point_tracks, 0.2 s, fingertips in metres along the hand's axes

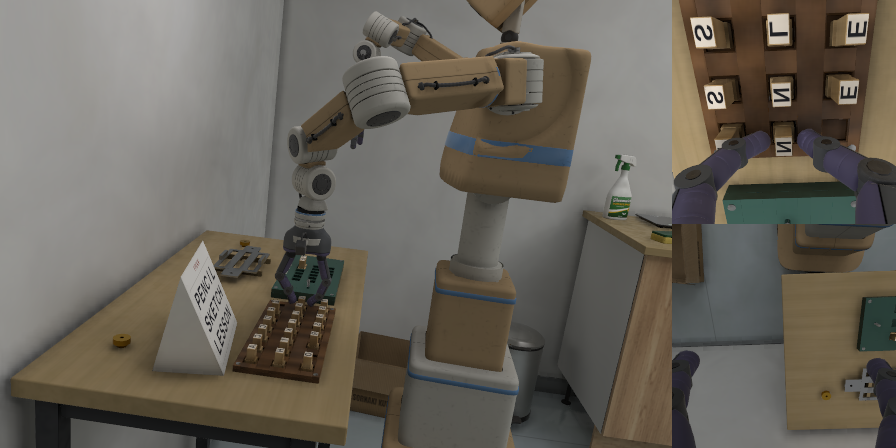R 58 -228 1574, -11 97 23, -16 21 -96, 126, tips 0 -74 146, 0 74 147. L -68 146 1127, -11 97 23, -99 -12 6, 20, tips 0 19 146, 0 -18 147. Base. Camera 443, 11 -97 -23
0: (361.0, 96.8, 1.546)
1: (359.1, 139.1, 1.644)
2: (352.5, 142.8, 1.503)
3 thumb: (0.000, -0.074, 0.146)
4 index: (0.000, 0.074, 0.147)
10: (306.8, 238.3, 1.100)
11: (291.0, 295.0, 1.129)
12: (311.1, 297.7, 1.126)
13 thumb: (0.000, 0.019, 0.146)
14 index: (0.000, -0.018, 0.147)
base: (0.000, 0.000, 0.000)

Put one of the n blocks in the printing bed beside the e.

0: (361.0, 96.8, 1.547)
1: (359.1, 139.1, 1.644)
2: (352.5, 142.8, 1.503)
10: (306.7, 238.3, 1.101)
11: (293.8, 295.4, 1.130)
12: (308.0, 297.3, 1.128)
13 thumb: (0.000, 0.013, 0.146)
14 index: (0.000, -0.012, 0.147)
